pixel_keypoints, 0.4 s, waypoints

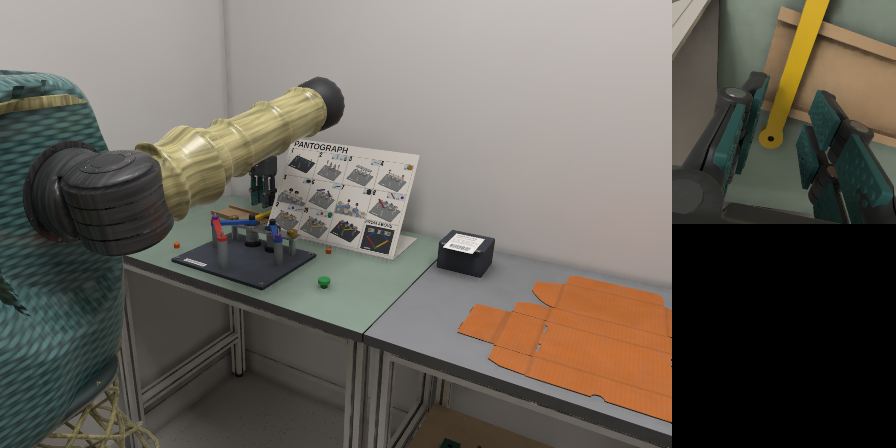R -233 -78 1636, -3 94 34, -82 -22 54, 34. Base. Camera 563, 3 -94 -34

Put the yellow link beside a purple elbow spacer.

R426424507433481507421475507 B500500500
